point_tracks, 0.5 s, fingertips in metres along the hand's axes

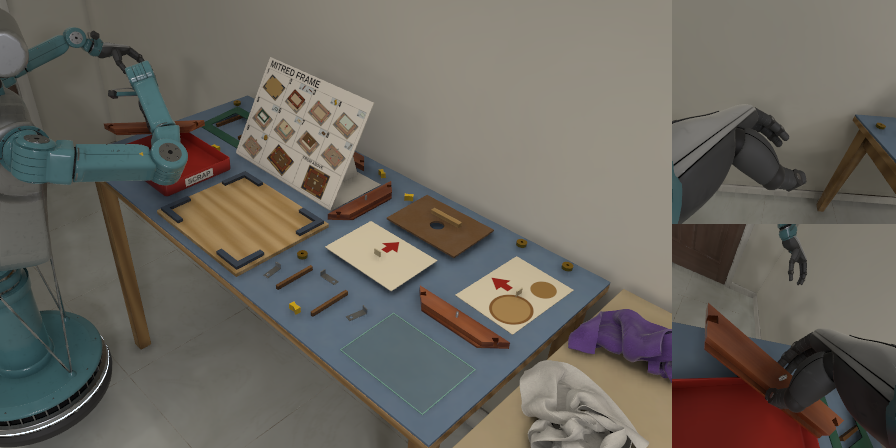R -549 -300 1949, -1 82 58, -8 -58 81, 34, tips 15 22 124, 21 71 125, 4 72 125. L -694 -535 2269, 63 76 17, -43 52 -73, 52, tips 15 -13 125, 21 -80 125, 4 -81 126. Base. Camera 973, 0 -81 -58
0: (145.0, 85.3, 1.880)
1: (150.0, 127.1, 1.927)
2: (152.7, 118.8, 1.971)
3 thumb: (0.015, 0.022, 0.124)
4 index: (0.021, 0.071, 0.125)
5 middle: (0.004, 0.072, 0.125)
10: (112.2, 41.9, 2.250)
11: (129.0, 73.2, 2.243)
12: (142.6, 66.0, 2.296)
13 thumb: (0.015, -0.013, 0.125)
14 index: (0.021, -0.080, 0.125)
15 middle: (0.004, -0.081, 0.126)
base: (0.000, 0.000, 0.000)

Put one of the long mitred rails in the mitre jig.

0: (167.6, 85.4, 1.880)
1: (169.3, 125.7, 1.935)
2: (177.3, 120.2, 1.964)
3 thumb: (0.017, 0.043, 0.118)
4 index: (0.021, 0.057, 0.122)
5 middle: (0.004, 0.064, 0.123)
10: (112.3, 41.9, 2.250)
11: (129.1, 73.2, 2.243)
12: (142.7, 66.0, 2.296)
14 index: (0.021, -0.081, 0.125)
15 middle: (0.004, -0.080, 0.125)
